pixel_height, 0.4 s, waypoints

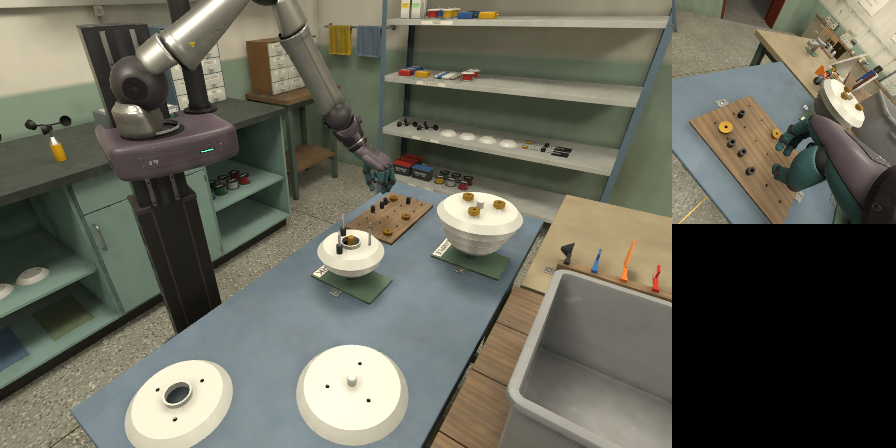R 110 475 991, 1 100 0, 95 -1 -32, 18, tips 15 30 124, 24 63 125, 6 64 125, -10 40 66, -21 39 60. Base. Camera 577, -1 51 86, 100 3 0

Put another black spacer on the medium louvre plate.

R381195053500497500500t500500500i500500500m500500500l500500500 B500500500
